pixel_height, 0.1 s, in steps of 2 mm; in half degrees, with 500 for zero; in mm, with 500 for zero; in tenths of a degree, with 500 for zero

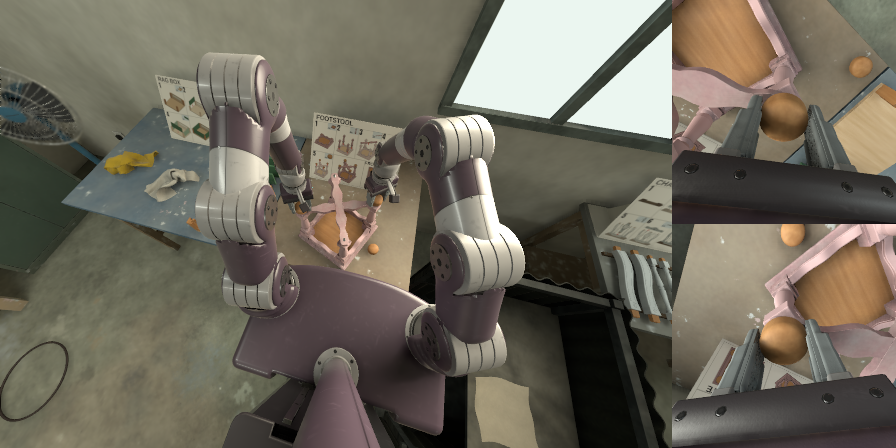R 144 673 438, 1 100 0, -89 0 -45, 44. L -122 673 405, 0 100 -1, -98 0 -21, 45. Base. Camera 1675, 0 89 45, 100 0 0

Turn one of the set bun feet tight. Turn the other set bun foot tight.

R375199501500556500490 L300206501501555499490 B500500500
